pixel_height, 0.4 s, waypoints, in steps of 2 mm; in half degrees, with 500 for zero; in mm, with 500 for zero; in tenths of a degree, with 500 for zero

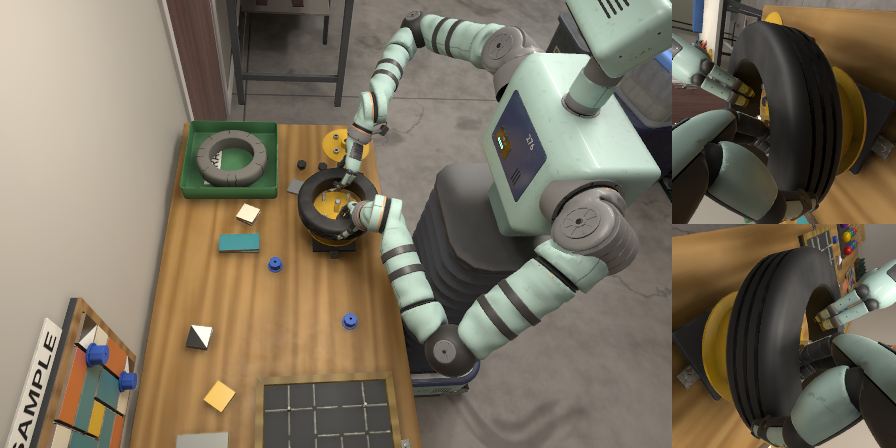R 85 893 760, -48 87 9, 3 11 -99, 30, tips 13 18 104, 21 61 105, 7 61 105. L 88 892 591, -48 87 -12, 3 -12 -99, 30, tips 15 -19 105, 22 -62 106, 10 -61 105. Base. Camera 1898, 7 83 56, 100 -9 0

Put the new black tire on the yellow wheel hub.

R337175502501501500504t498499500i497503500m496503501 L339228502499501501504t499501500i498497500m498499500 B500500500
